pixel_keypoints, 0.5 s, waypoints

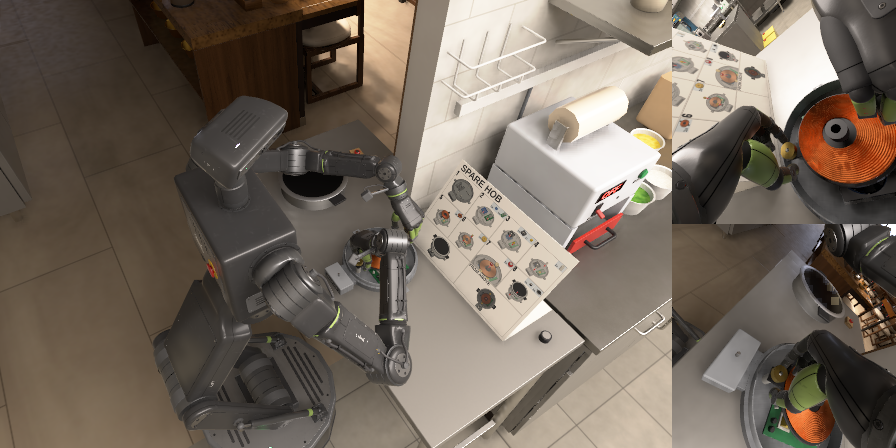R 70 107 1417, -2 64 77, -52 -66 54, 20, tips 15 21 124, 15 68 125, 6 43 74, -10 40 66, -22 39 60. L 201 39 1474, -2 65 76, -66 -59 48, 21, tips 15 -21 124, 15 -70 125, 7 -44 74, -10 -41 66, -21 -39 59. Base. Camera 1205, 2 -65 -76

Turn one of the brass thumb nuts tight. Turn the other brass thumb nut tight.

R525523491528569490518552493t500499500i500503501m500500500r500500499l500500500 L568472507557505508569519505t500500500i500498500m500500500r500500500l500500500 B500500500
